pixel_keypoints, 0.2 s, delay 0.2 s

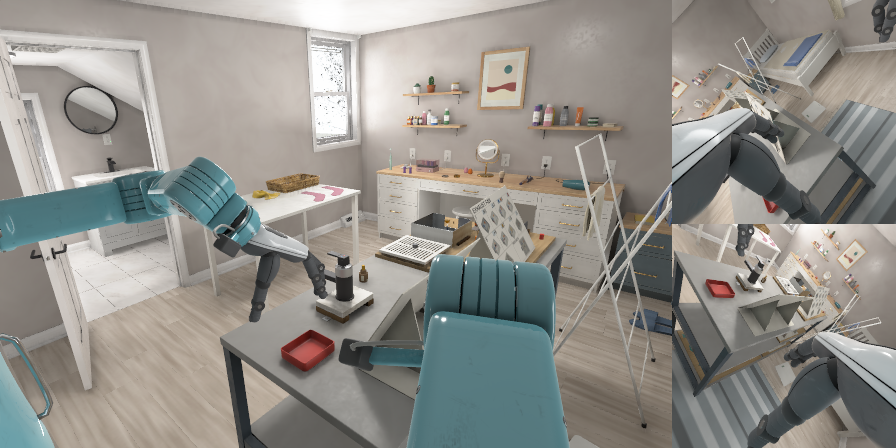R 122 206 389, 4 95 31, 35 -31 88, 96, tips 15 -12 123, 21 106 124, 4 106 125. L -73 123 588, 4 95 31, -82 21 -53, 96, tips 15 12 123, 21 -106 124, 4 -106 125. Base. Camera 665, -4 -95 -32

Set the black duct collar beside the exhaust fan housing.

R623644498611860499619735499t500500500i500500500 L448508499419633499484598499 B531418570
